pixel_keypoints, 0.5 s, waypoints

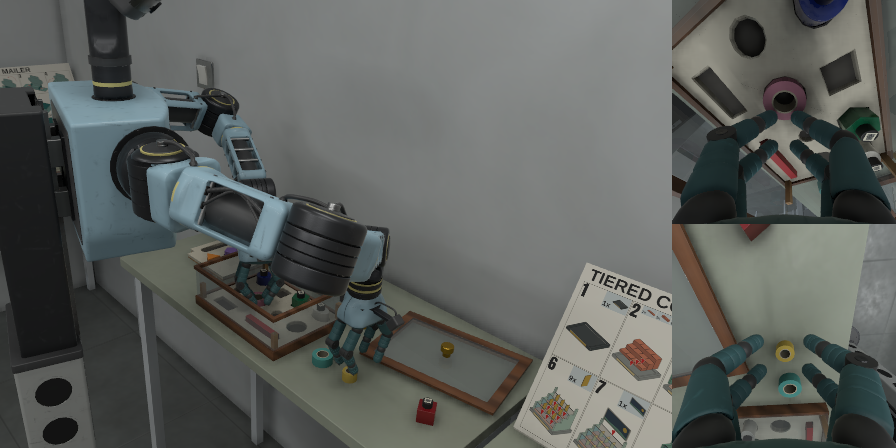R 41 237 1075, -5 92 40, -76 22 -61, 41, tips 19 -29 131, 19 28 131, -19 29 131, -19 -28 131. L -163 154 1279, -1 97 24, 97 -5 23, 13, tips 18 15 131, 19 -14 131, -19 -14 131, -19 14 131. Base. Camera 704, 4 -92 -40

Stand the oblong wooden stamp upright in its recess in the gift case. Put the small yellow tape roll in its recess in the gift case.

R526609500535686502508706498t500500499i500500500m500500499r500500500 L425488486438569488414572485t500509499i500492500m500492500r500508500 B500499500
